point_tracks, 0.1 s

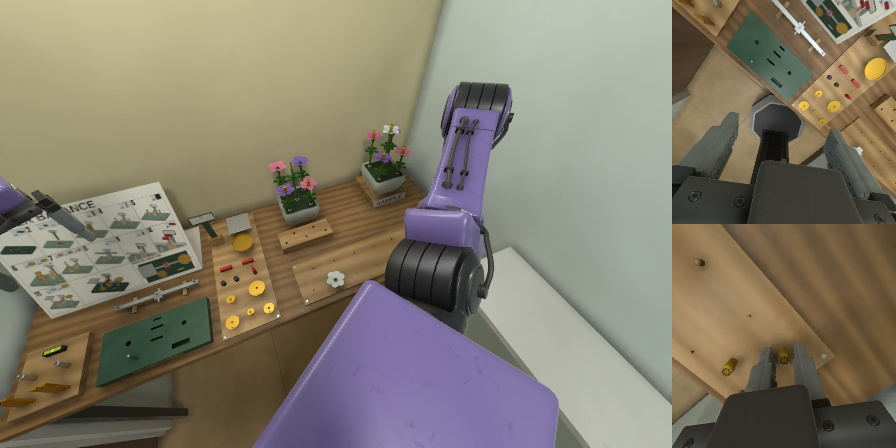R 314 5 887, -9 60 79, 15 -78 61, 22. L -443 49 373, 0 61 79, 57 -65 50, 94. Base. Head -55 52. Camera 729, 0 -61 -79
0: (434.5, 202.4, 0.792)
1: (421.3, 229.1, 0.874)
2: (420.5, 220.0, 0.900)
10: (-52.5, 201.1, 0.278)
11: (86.6, 230.1, 0.401)
12: (-1.0, 283.3, 0.344)
base: (0.000, 0.000, 0.000)
head: (-0.958, 0.911)

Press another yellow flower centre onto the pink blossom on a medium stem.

0: (434.4, 202.4, 0.792)
1: (421.2, 229.1, 0.874)
2: (420.4, 220.0, 0.900)
10: (-52.7, 201.3, 0.278)
11: (86.4, 230.2, 0.401)
12: (-1.1, 283.5, 0.344)
head: (-0.956, 0.911)
